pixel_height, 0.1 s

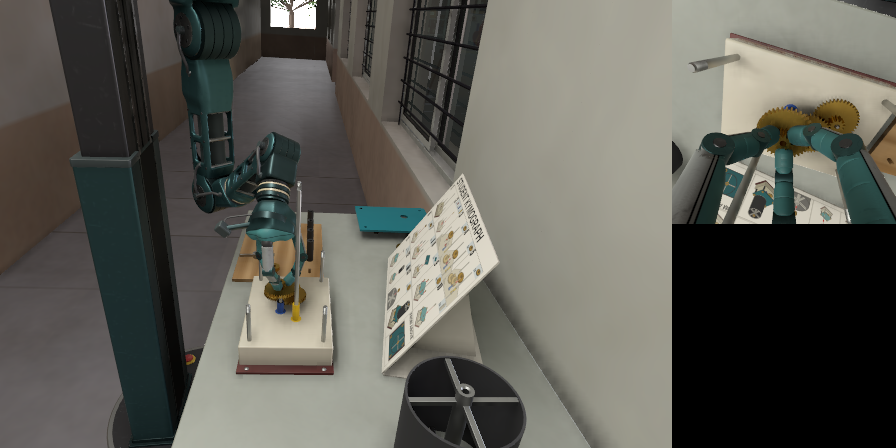R -80 462 684, 12 99 -11, 21 9 97, 11, tips 0 -14 152, 11 7 151, -13 7 152. Base. Camera 586, 3 44 90, 100 -6 0

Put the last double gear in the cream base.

R279282116500500500489t500511495i489493493m512489492 B500500500
